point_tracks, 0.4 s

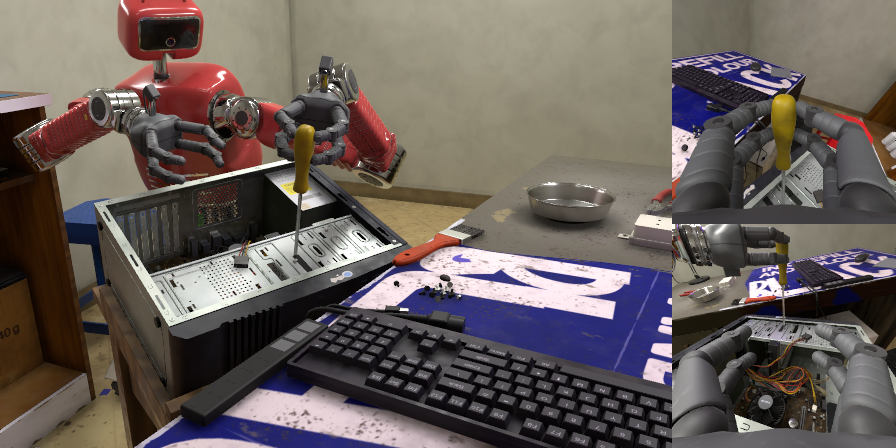R -235 -108 1040, 76 47 -44, -63 38 -68, 70, tips 18 -43 146, 18 43 147, -18 43 147, -18 -43 147. L -44 -112 867, -17 54 -83, -98 -17 10, 19, tips 19 17 145, 18 -18 145, -18 -17 146, -18 17 145. Camera 1104, -2 -94 -33
0: (153.3, 131.7, 1.093)
1: (217.5, 151.9, 1.071)
2: (176.4, 168.5, 1.010)
3: (0.018, -0.043, 0.146)
4: (0.018, 0.043, 0.147)
5: (-0.018, 0.043, 0.147)
6: (-0.018, -0.043, 0.147)
10: (320.1, 112.0, 0.966)
11: (290.4, 142.3, 0.869)
12: (317.4, 146.6, 0.865)
13: (0.019, 0.017, 0.145)
14: (0.018, -0.018, 0.145)
15: (-0.018, -0.017, 0.146)
16: (-0.018, 0.017, 0.145)

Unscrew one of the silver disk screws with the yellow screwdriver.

0: (153.3, 132.1, 1.093)
1: (217.5, 152.2, 1.071)
2: (176.2, 168.9, 1.010)
3: (0.018, -0.044, 0.147)
10: (343.5, 118.0, 0.958)
11: (297.3, 142.7, 0.871)
12: (312.1, 147.6, 0.863)
13: (0.018, -0.009, 0.132)
14: (0.020, 0.019, 0.123)
15: (-0.016, 0.020, 0.124)
16: (-0.016, -0.020, 0.124)
